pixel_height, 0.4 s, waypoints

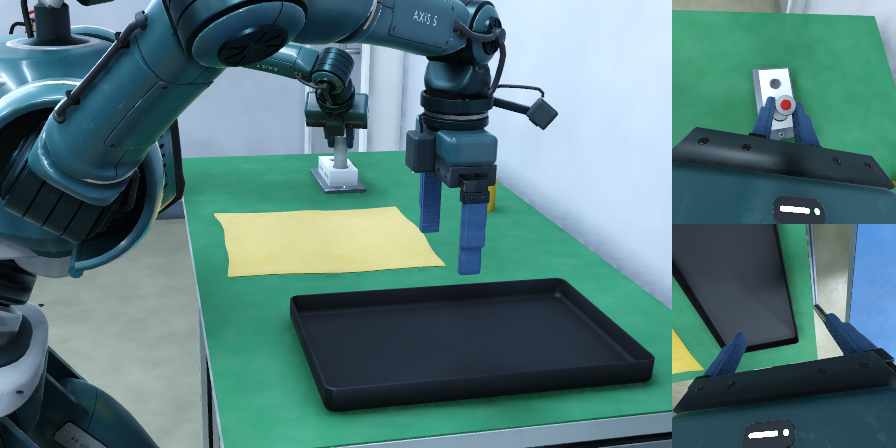R 121 307 830, 1 100 0, 22 0 -98, 110. L 17 396 1601, 8 74 66, 99 -1 -12, 25. Base. Camera 487, 1 33 94, 100 -2 0

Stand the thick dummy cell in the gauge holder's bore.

R447239180 L339149072500500500475 B500500500
